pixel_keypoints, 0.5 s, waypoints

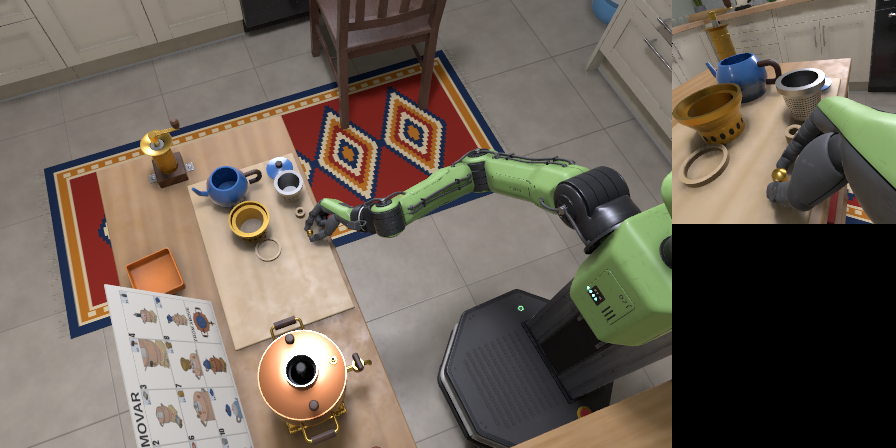R -61 18 1363, -63 59 51, -43 -81 41, 6, tips 16 30 125, 15 60 126, 6 43 74, -10 40 66. Camera 1249, -1 -45 -89

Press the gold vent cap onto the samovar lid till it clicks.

R505465501476514502473505500t501516495i503482494m500500497r500500497
